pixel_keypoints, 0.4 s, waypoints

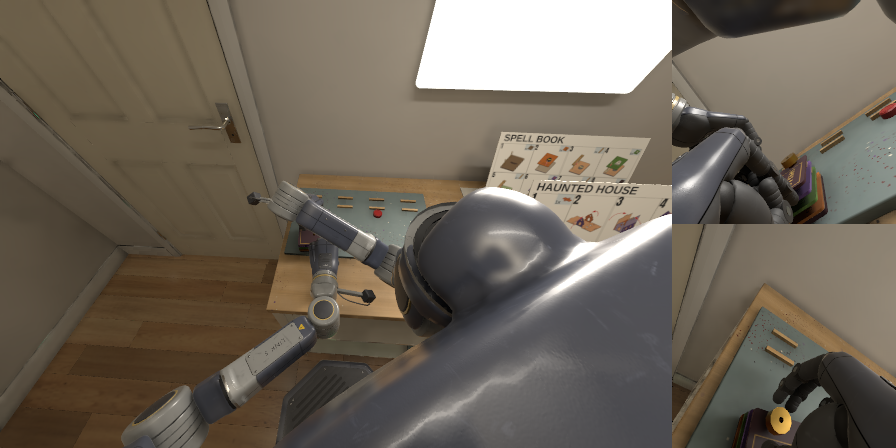R -94 -9 714, 0 62 78, 19 -77 61, 35, tips 15 22 124, 24 72 125, 6 72 125, -10 41 63, -22 39 58. L -16 68 679, -2 -8 100, 2 100 8, 0, tips 21 -44 80, 18 -47 124, 6 -43 74, -10 -40 66, -22 -39 60. Base. Head -41 52. Camera 627, 0 -62 -79

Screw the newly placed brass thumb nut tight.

R466453500474501507467487493t500500500i500500500m500500500r500499503l500500501 L494546500494539500494525499t500500500i500499500m500500500r500500500l500500501 B500500500 E500500
